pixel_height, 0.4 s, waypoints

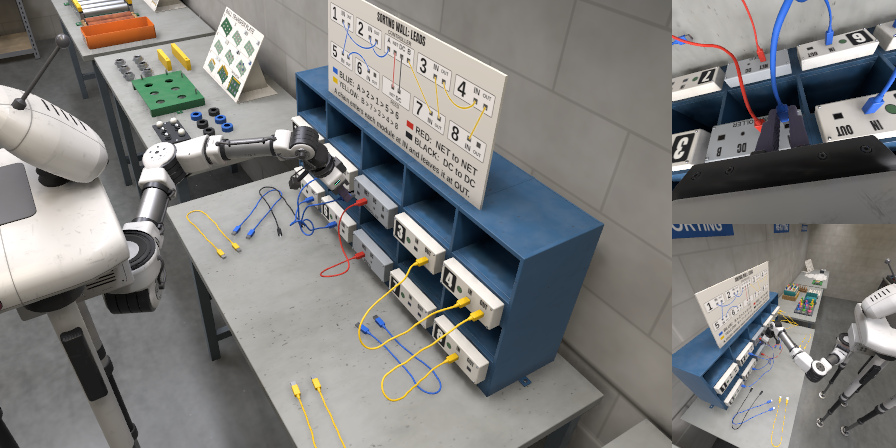R 24 899 1263, 45 86 25, -49 1 87, 14. Base. Camera 1173, 0 62 78, 100 0 0

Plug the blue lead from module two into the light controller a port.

R349193273500500500486 B500500500
